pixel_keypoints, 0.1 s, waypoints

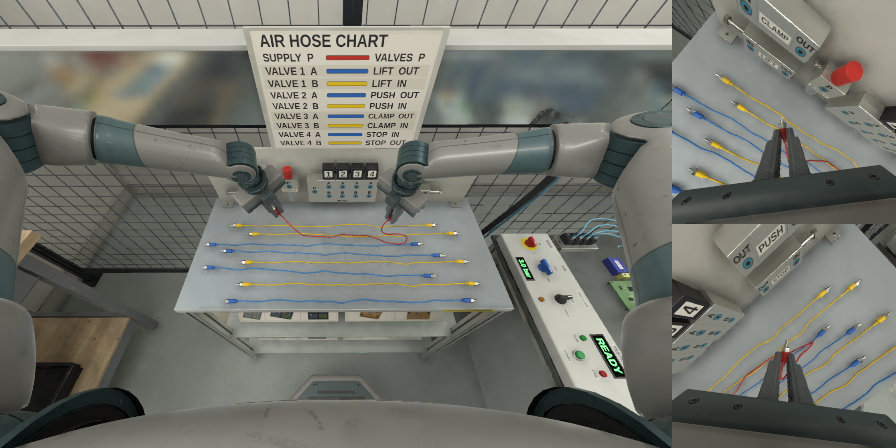R 171 -21 772, 2 43 90, 67 67 -33, 11. L -185 -41 787, 10 36 93, 73 -66 18, 11. Base. Head 0 53. Camera 736, 0 -60 -80

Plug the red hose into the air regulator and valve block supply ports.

R510452515500481506507484518 L428434505448464495443468503 B499500500 E500498
